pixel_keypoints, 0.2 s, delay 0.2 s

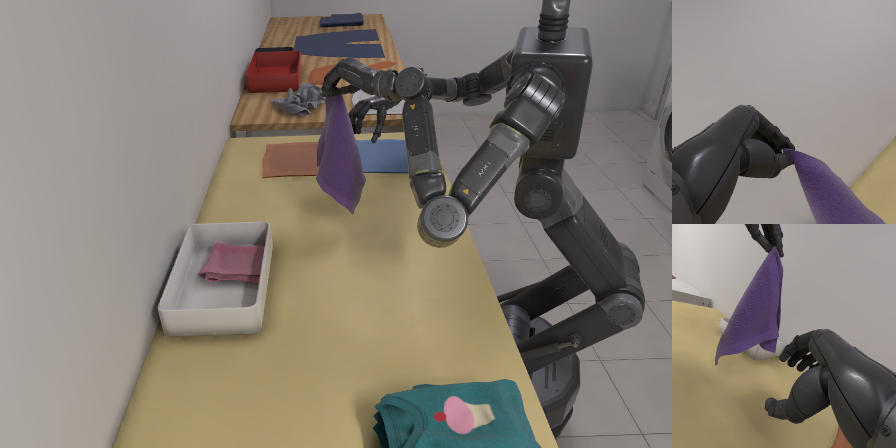R 86 -259 1598, -26 96 -9, -71 -26 -66, 55, tips 15 12 124, 21 81 125, 4 82 125, -13 82 122, -28 85 109. L -8 -321 1334, -65 34 68, 57 81 13, 0, tips 16 -41 125, 21 -55 127, 4 -44 124, -13 -47 122, -27 -49 109. Base. Camera 823, -3 -85 -53

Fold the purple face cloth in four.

R533307499537374498513361504t500499500i500500500m500500500r500500500l500500500 L531259485502307492497296494t505461478i498527487m502507495r500500500l499499500 B500500500
